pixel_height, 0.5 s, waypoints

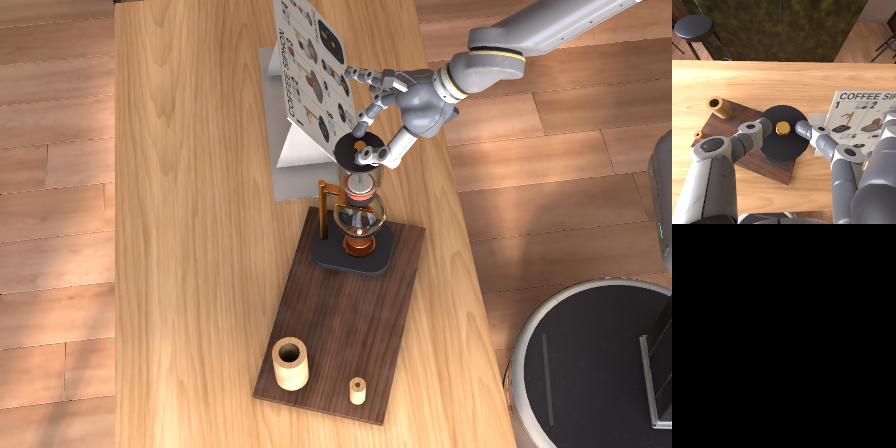R 28 1294 987, -71 71 -5, -7 0 100, 31, tips 0 -29 176, 30 124 157, 0 26 178, -30 124 157. Camera 1648, -1 84 54, 100 1 0

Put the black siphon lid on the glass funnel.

R374127388500500500517t500491500i500499501m500509500r500500500
